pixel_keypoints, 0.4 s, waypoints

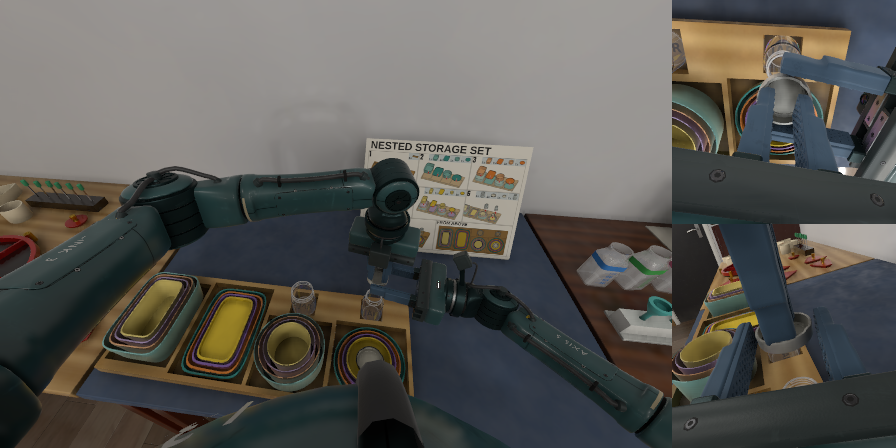R 85 106 536, -95 -20 23, 31 -65 69, 46. L 82 97 526, 1 72 70, 95 20 -23, 16. Base. Head 8 43. Camera 593, 0 -73 -68

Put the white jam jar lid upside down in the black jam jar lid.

R606603500540602493547557506 L548508501552577498530568503 B500500500 E501500
